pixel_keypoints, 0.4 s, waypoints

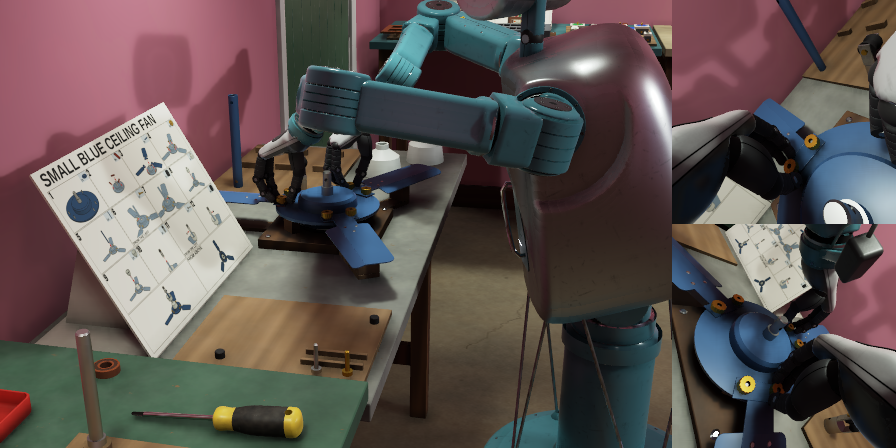R 27 -83 1722, 2 93 36, -96 12 -26, 10, tips 14 34 124, 23 59 124, 6 59 125. L -100 -54 1655, 1 93 36, 90 14 -40, 20, tips 15 -29 124, 24 -64 126, 6 -64 125. Base. Camera 616, -2 -93 -36

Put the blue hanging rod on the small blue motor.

R511345500517436496508434504t504519493i499492497m499490496 L442363500450459497441452503t500500500i500500500m499500500 B500500500
